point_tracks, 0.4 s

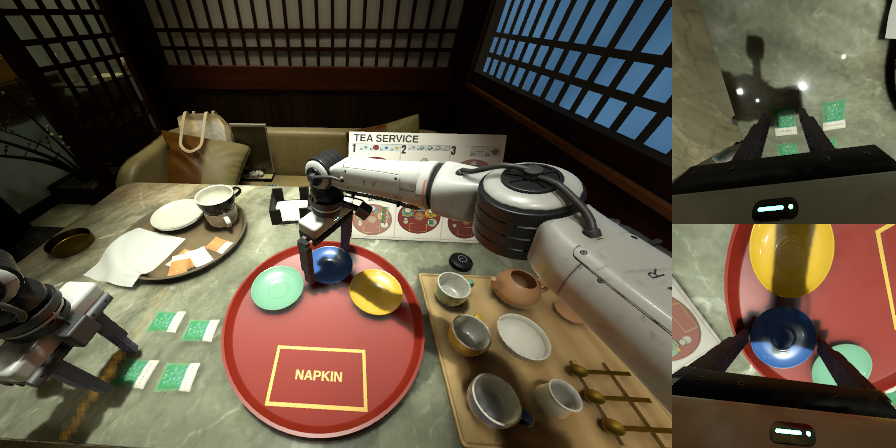R -19 94 620, 0 75 66, -63 51 -59, 128. L -397 254 437, 0 75 66, 5 -66 75, 55. Base. Camera 513, 0 -75 -66
0: (326.6, 224.5, 0.541)
1: (345.0, 243.6, 0.664)
2: (307.4, 278.6, 0.576)
10: (65.4, 334.7, 0.358)
11: (128.8, 343.0, 0.465)
12: (98.2, 388.8, 0.409)
base: (0.000, 0.000, 0.000)

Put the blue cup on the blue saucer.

0: (341.3, 219.9, 0.487)
1: (354.3, 246.4, 0.597)
2: (325.9, 274.5, 0.533)
10: (65.3, 334.7, 0.358)
11: (128.7, 343.1, 0.465)
12: (98.2, 388.9, 0.409)
